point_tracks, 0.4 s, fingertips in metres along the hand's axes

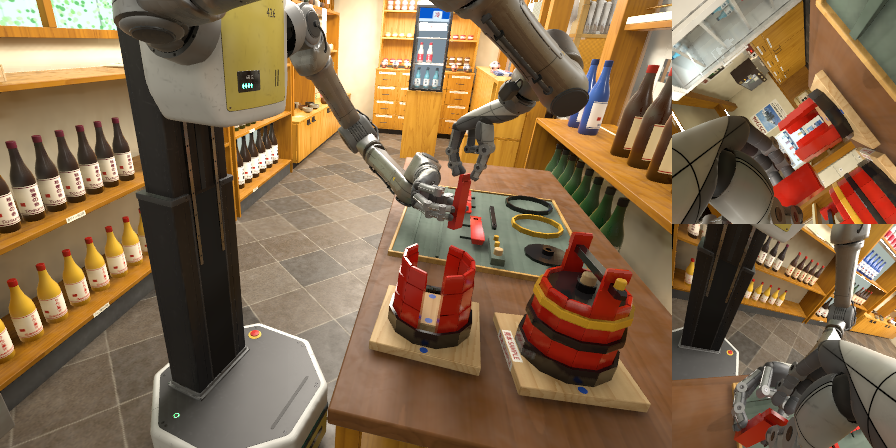R 261 -106 778, -3 92 40, -55 -35 76, 21, tips 15 32 135, 25 69 136, 7 69 135, -11 43 71. L 250 -29 825, 55 37 -75, 83 -21 51, 26, tips 15 -28 134, 26 -71 135, 7 -71 135, -11 -47 60. Base. Camera 1267, 4 -90 -43
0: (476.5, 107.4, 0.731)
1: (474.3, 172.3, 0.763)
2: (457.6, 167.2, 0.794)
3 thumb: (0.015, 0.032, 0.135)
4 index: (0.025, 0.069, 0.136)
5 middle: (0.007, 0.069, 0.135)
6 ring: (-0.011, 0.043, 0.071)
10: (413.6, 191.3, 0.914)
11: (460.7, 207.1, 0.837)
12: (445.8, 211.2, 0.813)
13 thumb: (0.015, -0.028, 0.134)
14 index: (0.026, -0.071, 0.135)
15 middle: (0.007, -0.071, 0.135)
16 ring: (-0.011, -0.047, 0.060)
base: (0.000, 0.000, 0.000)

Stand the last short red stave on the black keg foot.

0: (474.6, 119.2, 0.740)
1: (468.7, 181.8, 0.778)
2: (458.9, 178.5, 0.796)
3 thumb: (0.017, 0.042, 0.135)
4 index: (0.026, 0.060, 0.136)
5 middle: (0.007, 0.062, 0.135)
6 ring: (-0.011, 0.044, 0.071)
10: (413.5, 191.3, 0.914)
11: (458.3, 207.7, 0.832)
12: (448.2, 210.5, 0.816)
13 thumb: (0.014, -0.044, 0.130)
14 index: (0.025, -0.064, 0.133)
15 middle: (0.006, -0.063, 0.132)
16 ring: (-0.011, -0.046, 0.060)
